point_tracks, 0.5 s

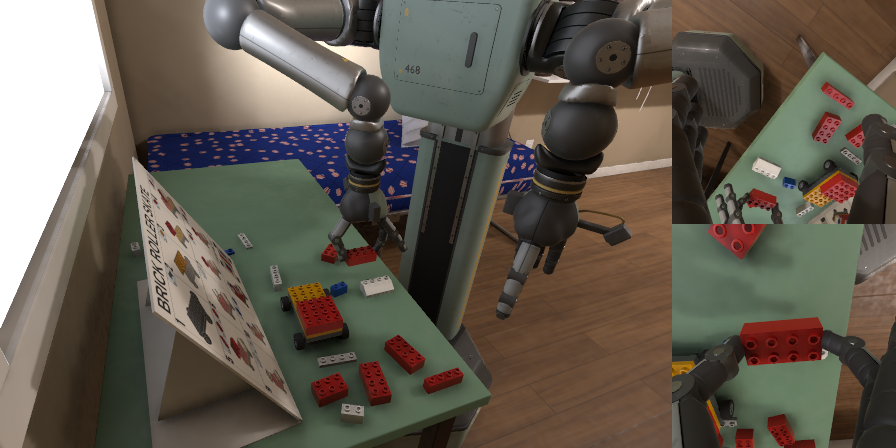R 50 55 823, -2 86 52, 92 -18 34, 57, tips 0 -39 144, 23 90 139, 0 35 146, -23 89 140. L 276 85 591, -5 86 51, -62 37 -69, 126, tips 0 76 145, 23 -74 147, 0 -74 147, -23 -74 147. Base. Camera 530, 5 -86 -50
0: (362.3, 198.2, 0.761)
1: (342.2, 253.4, 0.810)
2: (375.6, 245.9, 0.836)
3: (0.000, -0.039, 0.144)
4: (0.023, 0.090, 0.139)
5: (0.000, 0.035, 0.146)
6: (-0.023, 0.089, 0.140)
10: (546.3, 209.7, 0.530)
11: (504.4, 305.6, 0.541)
12: (533.8, 259.0, 0.641)
13: (0.000, 0.076, 0.145)
14: (0.023, -0.074, 0.147)
15: (0.000, -0.074, 0.147)
16: (-0.023, -0.074, 0.147)
base: (0.000, 0.000, 0.000)

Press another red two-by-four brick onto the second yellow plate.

0: (325.6, 207.2, 0.671)
1: (309.4, 267.4, 0.724)
2: (340.9, 260.8, 0.742)
3: (0.000, -0.012, 0.138)
4: (0.023, 0.090, 0.140)
5: (0.000, -0.004, 0.133)
6: (-0.023, 0.083, 0.143)
10: (546.2, 210.0, 0.530)
11: (504.3, 305.9, 0.541)
12: (533.8, 259.1, 0.641)
